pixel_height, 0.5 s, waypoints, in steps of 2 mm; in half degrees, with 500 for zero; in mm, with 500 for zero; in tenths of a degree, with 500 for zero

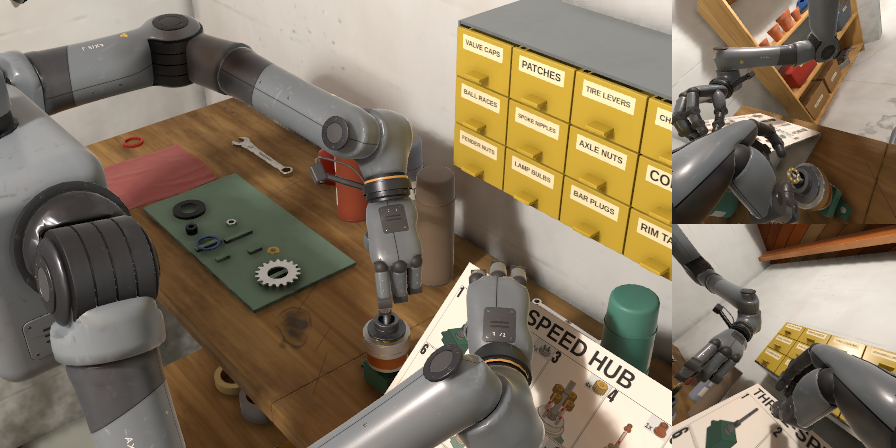R 150 649 815, 16 56 81, 8 -83 55, 12, tips 17 32 124, 25 61 124, 6 61 124, -14 61 121. L 35 727 929, 1 100 0, -16 1 99, 19, tips 17 -22 107, 26 -71 109, 6 -44 75, -13 -40 67. Base. Camera 1780, -3 54 84, 100 5 0

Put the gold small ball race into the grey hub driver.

R486301565t500500500i500500500m500499500r500500500 L387311514500500500501t500500500i500500500m500500500r500500499
